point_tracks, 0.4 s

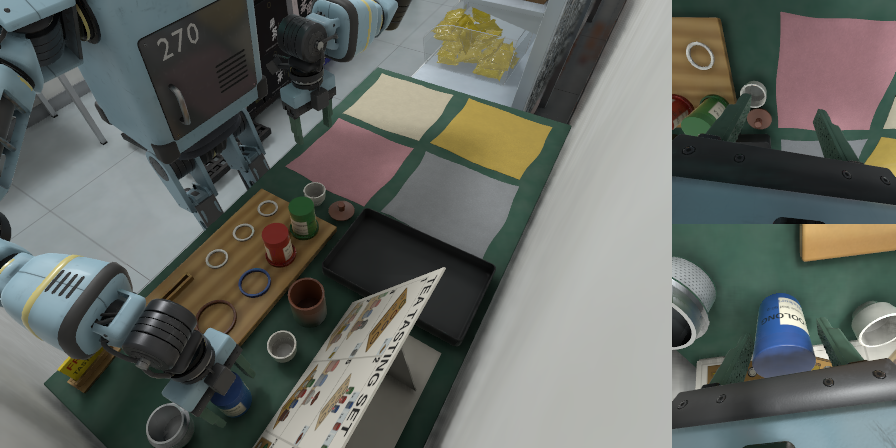R -172 286 659, 28 68 68, 45 -72 53, 75. L -51 -213 892, 5 62 78, 73 -56 39, 75. Base. Camera 729, -4 -62 -78
0: (194.9, 362.5, 0.577)
1: (214.7, 422.2, 0.634)
2: (248.4, 368.2, 0.684)
10: (306.6, 80.7, 0.799)
11: (327.9, 119.0, 0.911)
12: (296.3, 138.6, 0.874)
base: (0.000, 0.000, 0.000)

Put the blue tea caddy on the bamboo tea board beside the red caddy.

0: (194.9, 362.8, 0.577)
1: (216.8, 419.3, 0.636)
2: (246.6, 370.7, 0.682)
10: (306.5, 80.7, 0.799)
11: (327.9, 119.0, 0.911)
12: (296.3, 138.6, 0.874)
